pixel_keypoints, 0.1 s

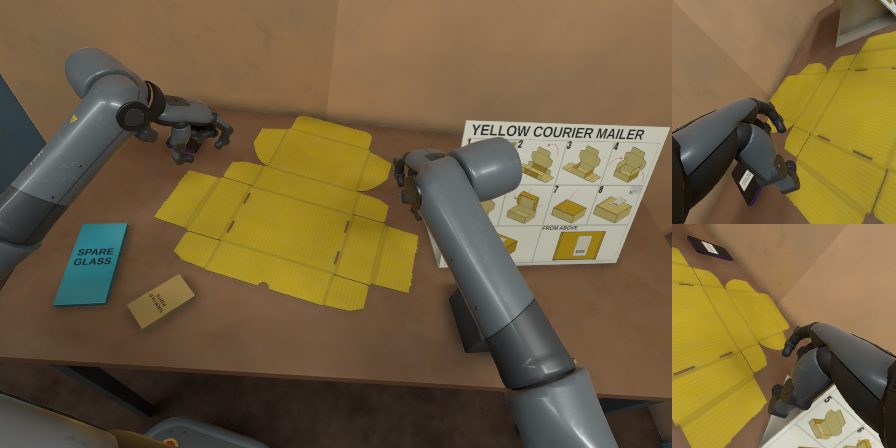R 135 -50 676, -6 53 85, -19 -84 51, 27, tips 17 16 113, 27 75 110, 6 44 74, -13 40 66. L -257 -140 720, -6 57 82, -71 55 -43, 27, tips 17 -16 113, 27 -75 110, 6 -44 74, -13 -40 66. Base. Camera 654, 11 -59 -80

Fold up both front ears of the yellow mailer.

R577393585568469577558437575t500500496i500501500m500500500r500500500 L365317573369395567392380562t500500496i500499500m500500500r500500500 B500500500
